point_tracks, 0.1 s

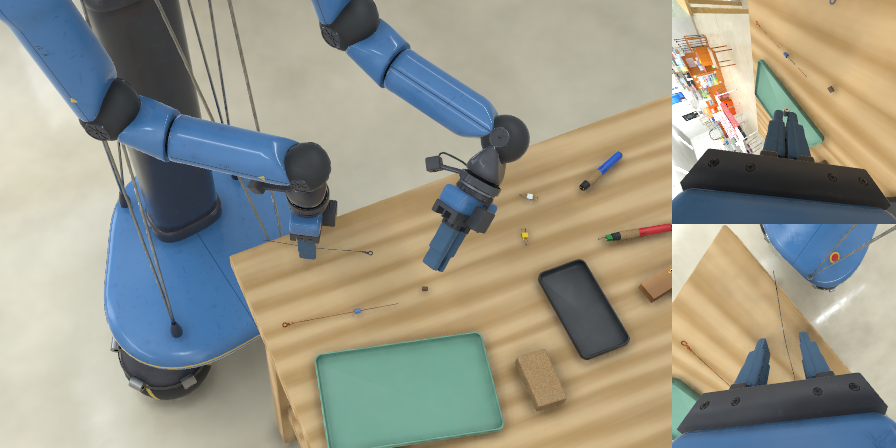R -45 27 1684, 0 51 86, 14 -85 51, 43. L 161 59 1567, -46 86 21, 65 16 74, 7. Camera 1488, 0 -51 -86
0: (307.3, 201.9, 1.581)
1: (306.1, 254.5, 1.668)
2: (311.7, 223.2, 1.700)
10: (471.6, 195.1, 1.542)
11: (439.6, 260.9, 1.577)
12: (430.0, 258.6, 1.557)

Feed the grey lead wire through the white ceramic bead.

0: (307.0, 205.1, 1.591)
1: (307.1, 250.8, 1.684)
2: (310.1, 232.3, 1.703)
10: (471.6, 195.2, 1.542)
11: (438.4, 260.6, 1.575)
12: (431.2, 258.9, 1.560)
